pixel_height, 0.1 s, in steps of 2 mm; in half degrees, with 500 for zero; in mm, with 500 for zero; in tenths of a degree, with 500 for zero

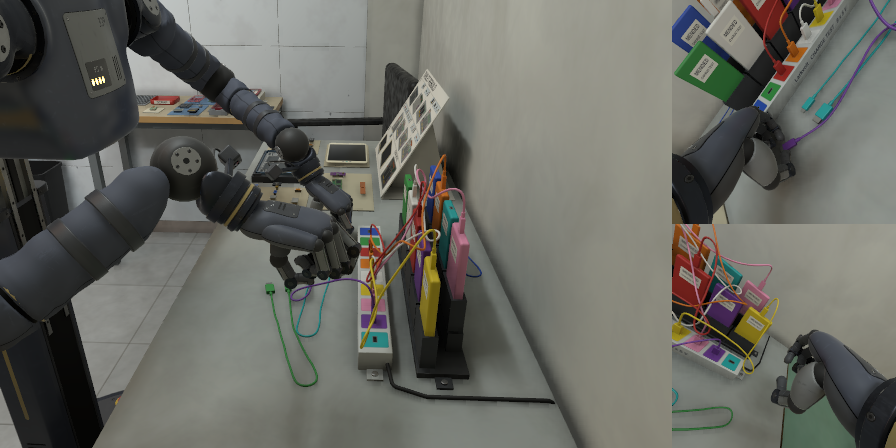R -11 352 551, 30 95 -2, 95 -30 -6, 12, tips 18 28 106, 18 66 108, 7 44 75, -10 40 66, -22 39 60. L -7 523 1001, 0 100 0, -88 0 47, 7, tips 17 -31 106, 18 -63 107, 6 -44 75, -10 -40 66, -21 -39 60. Base. Camera 1265, 0 44 90, 100 -1 0

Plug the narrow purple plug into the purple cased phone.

R324283457500500500501t500500500m500500500r500500500l501500500 L330242367500500500500t500500500i500500500m500500500r500500500l500500500 B500500500
